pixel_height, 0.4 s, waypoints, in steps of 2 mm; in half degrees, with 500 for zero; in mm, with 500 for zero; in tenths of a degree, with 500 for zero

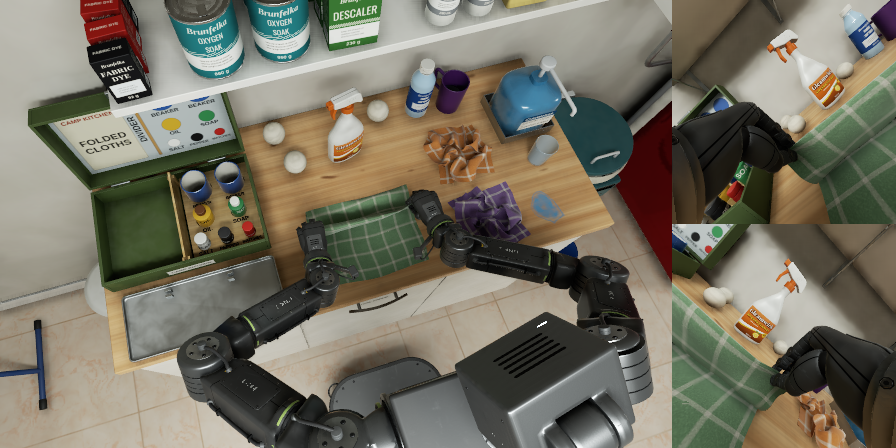R 201 1083 487, -20 85 49, -33 -53 78, 0, tips 13 28 104, 19 40 105, 2 38 105, -11 39 102, -23 40 92. L -41 1084 413, -10 85 51, 16 52 -84, 0, tips 13 -28 104, 18 -39 105, 5 -39 106, -11 -38 102, -23 -40 91. Base. Camera 2077, 1 93 37, 100 -1 0

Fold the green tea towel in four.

R414221485501498501500t503528488i496485492m502493496r500500500l500501500 L321248485502502501500t503474489i497515492m499509495r500500500l500500500 B500500500
